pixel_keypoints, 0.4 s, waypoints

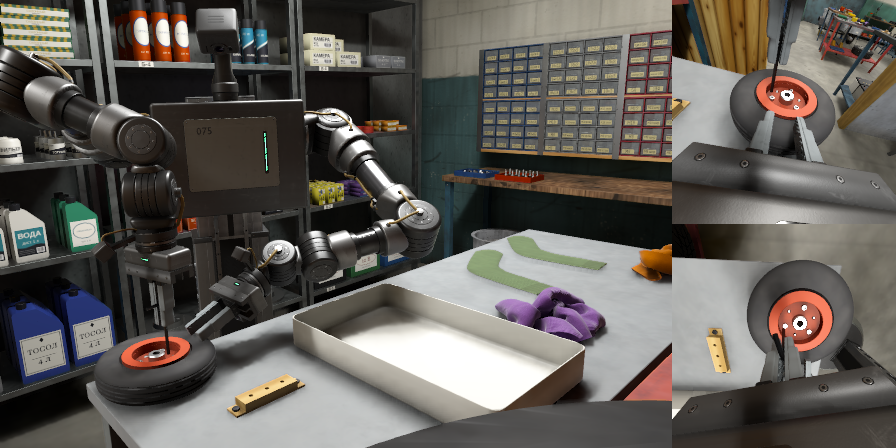R -286 155 877, 3 97 23, -84 -10 53, 4. L -250 192 957, -65 54 -53, -70 -14 70, 28. Base. Camera 460, -3 -97 -23

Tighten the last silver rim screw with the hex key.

R321531498335633508323635489 L411596499356652500369663500 B500500500
